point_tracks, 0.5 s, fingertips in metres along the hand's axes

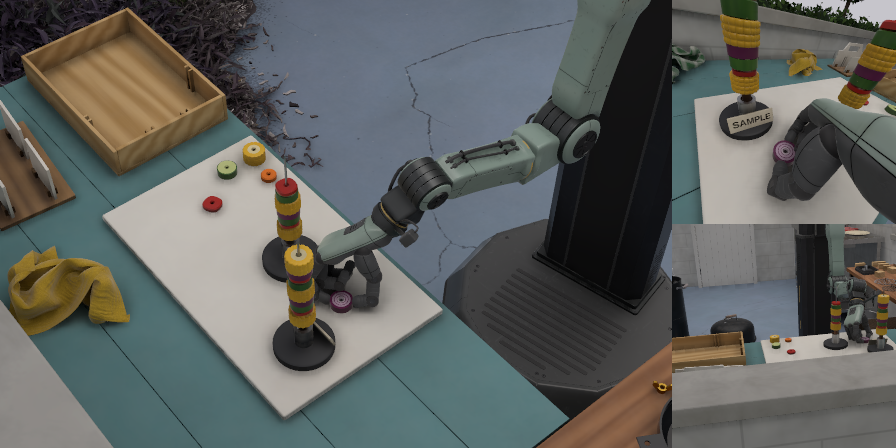R 7 138 1912, -6 92 39, -99 -12 12, 21, tips 22 27 129, 23 82 131, 8 52 90, -13 48 80. Camera 2275, -1 -67 -74
0: (343.4, 240.0, 1.864)
1: (351.0, 305.5, 1.909)
2: (327.2, 302.5, 1.914)
3 thumb: (0.022, 0.027, 0.129)
4 index: (0.023, 0.082, 0.131)
5 middle: (0.008, 0.052, 0.090)
6 ring: (-0.013, 0.048, 0.080)

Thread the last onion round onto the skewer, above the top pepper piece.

0: (343.1, 203.3, 1.807)
1: (345.7, 271.1, 1.853)
2: (331.7, 269.4, 1.856)
3 thumb: (0.023, 0.033, 0.128)
4 index: (0.024, 0.075, 0.128)
5 middle: (0.008, 0.052, 0.082)
6 ring: (-0.013, 0.048, 0.074)
